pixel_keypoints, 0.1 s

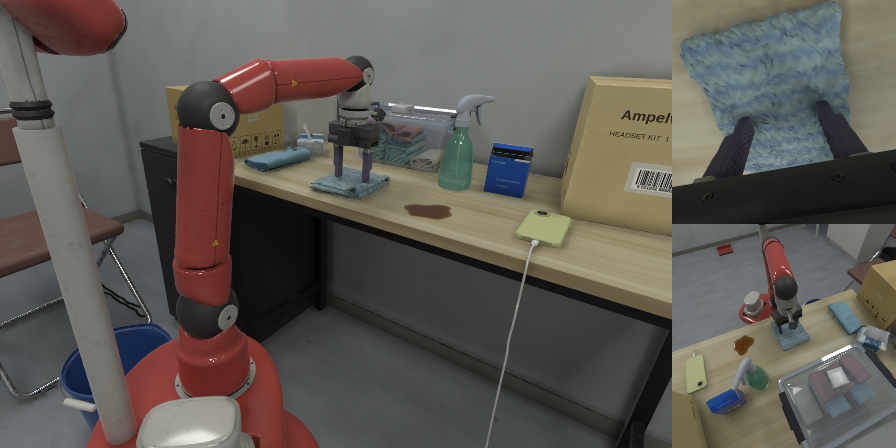R 38 -118 955, -3 91 41, 83 25 -50, 64. Camera 1062, 2 -91 -41

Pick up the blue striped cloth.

R517356504500426504530436504
